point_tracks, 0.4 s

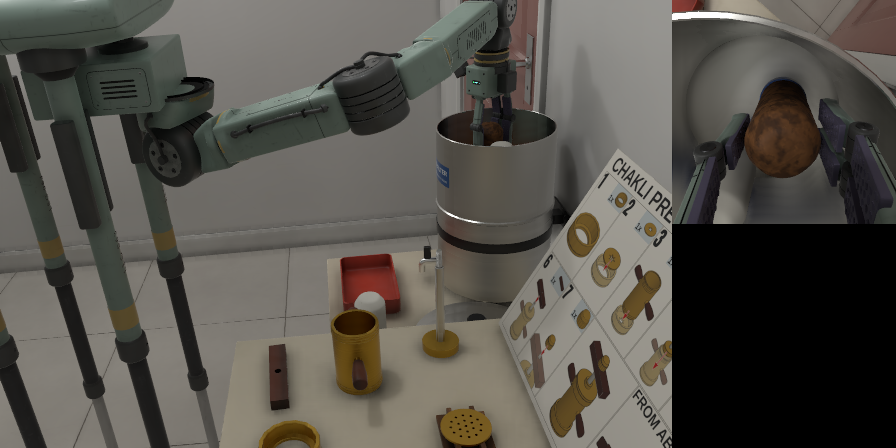R 299 -166 1313, 8 89 45, 76 -35 54, 56. Base. Camera 744, -8 -89 -45
0: (490.1, 76.5, 1.259)
1: (476.2, 143.1, 1.292)
2: (501.4, 132.2, 1.334)
base: (0.000, 0.000, 0.000)

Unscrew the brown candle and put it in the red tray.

0: (490.1, 76.8, 1.259)
1: (468.9, 138.0, 1.321)
2: (509.3, 137.7, 1.304)
